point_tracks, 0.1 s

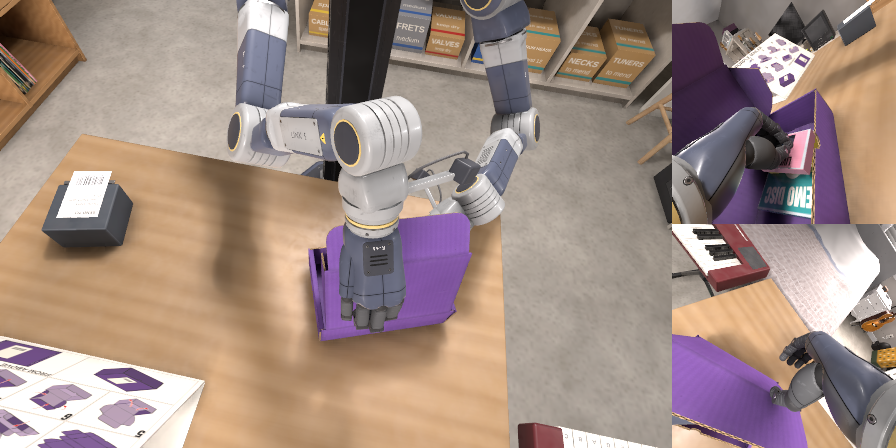R 52 88 515, -8 33 94, 14 94 -32, 45, tips 15 19 123, 21 78 125, 4 79 125, -12 80 122, -28 80 109. L 69 98 708, -38 63 68, 78 -17 60, 0, tips 14 -49 122, 21 -54 126, 4 -51 125, -13 -51 122, -28 -53 109. Base. Camera 1475, 5 -50 -86
0: (391.2, 267.2, 0.402)
1: (367.9, 263.3, 0.525)
2: (375.9, 309.2, 0.505)
3: (0.015, 0.019, 0.123)
4: (0.021, 0.078, 0.125)
5: (0.004, 0.079, 0.125)
6: (-0.012, 0.080, 0.122)
7: (-0.028, 0.080, 0.109)
10: (401.9, 235.8, 0.627)
11: (374.5, 272.5, 0.714)
12: (367.0, 275.2, 0.702)
13: (0.014, -0.049, 0.122)
14: (0.021, -0.054, 0.126)
15: (0.004, -0.051, 0.125)
16: (-0.013, -0.051, 0.122)
17: (-0.028, -0.053, 0.109)
base: (0.000, 0.000, 0.000)

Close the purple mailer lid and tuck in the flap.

0: (388.0, 269.2, 0.413)
1: (366.3, 268.4, 0.535)
2: (372.8, 306.4, 0.518)
3: (0.016, 0.029, 0.122)
4: (0.021, 0.072, 0.124)
5: (0.004, 0.077, 0.124)
6: (-0.012, 0.078, 0.122)
7: (-0.027, 0.079, 0.109)
10: (403.8, 237.3, 0.625)
11: (378.0, 272.2, 0.716)
12: (370.5, 275.3, 0.705)
13: (0.017, -0.061, 0.116)
14: (0.020, -0.041, 0.121)
15: (0.005, -0.046, 0.122)
17: (-0.027, -0.053, 0.109)
